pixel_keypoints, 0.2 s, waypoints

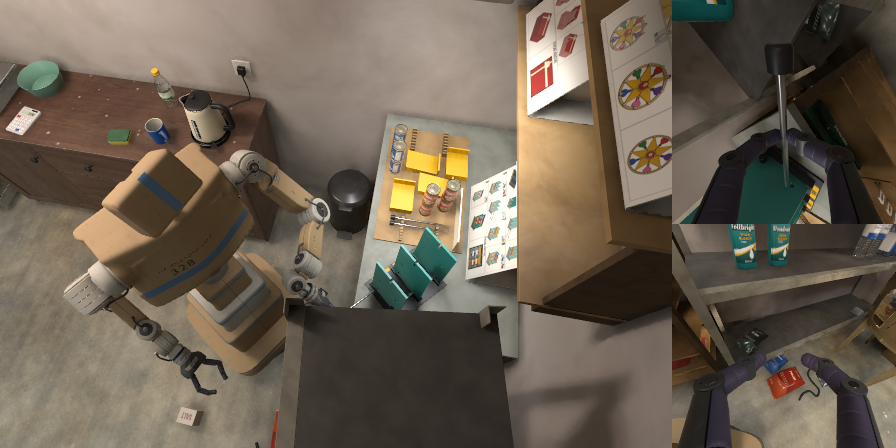R -412 561 1417, 70 67 24, -56 72 -41, 40, tips 0 -29 146, 0 28 147. L 15 321 1430, 65 57 51, -44 -27 86, 2, tips 0 10 145, 0 -9 146. Base. Camera 2306, -1 -44 -90

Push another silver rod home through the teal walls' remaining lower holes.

R356706500387727498378745501t500501500i500501499 L482608502503631499505633505t500488494i500518490 B500500500
